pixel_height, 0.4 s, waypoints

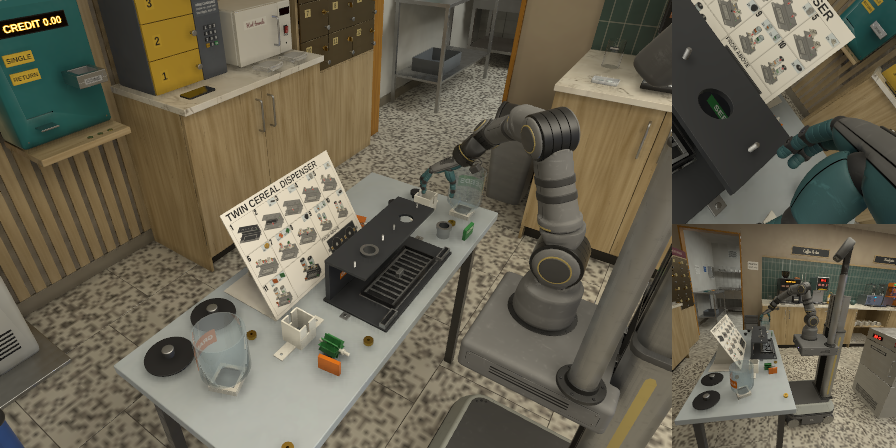R 282 699 1155, -1 100 -1, -92 0 40, 65, tips 12 0 105, 20 78 106, 5 79 106. Base. Camera 887, -1 57 82, 100 1 0

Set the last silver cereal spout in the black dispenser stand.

R446201126501519500499t500500500i500500500m500500500 B500500500
